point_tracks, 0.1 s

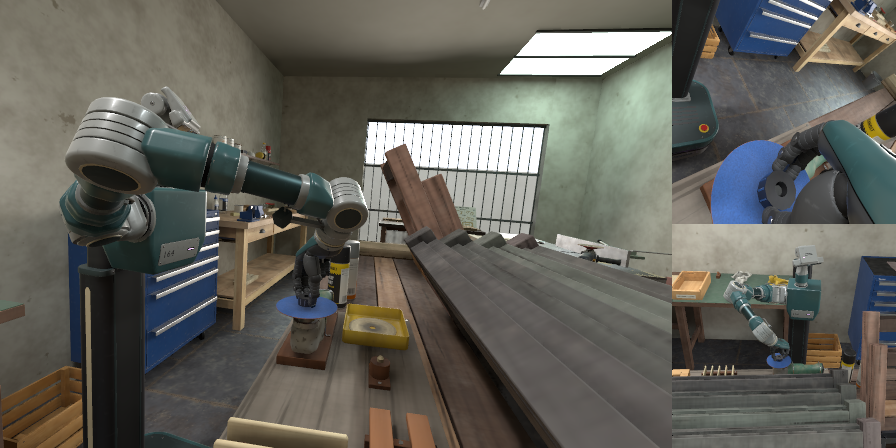R -58 147 616, -7 99 11, -43 -13 89, 33, tips 14 23 124, 24 70 126, 6 70 125, -10 42 56, -22 41 51. Base. Camera 354, 7 -99 -11
0: (310.1, 236.8, 0.603)
1: (311.0, 299.4, 0.593)
2: (302.0, 290.5, 0.640)
3: (0.014, 0.023, 0.124)
4: (0.024, 0.070, 0.126)
5: (0.006, 0.070, 0.125)
6: (-0.010, 0.042, 0.056)
7: (-0.022, 0.041, 0.051)
base: (0.000, 0.000, 0.000)

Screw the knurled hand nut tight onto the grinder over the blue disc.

0: (310.4, 237.6, 0.604)
1: (316.7, 299.4, 0.599)
2: (297.7, 291.9, 0.635)
3: (0.014, 0.021, 0.124)
4: (0.024, 0.072, 0.126)
5: (0.006, 0.072, 0.125)
6: (-0.011, 0.042, 0.056)
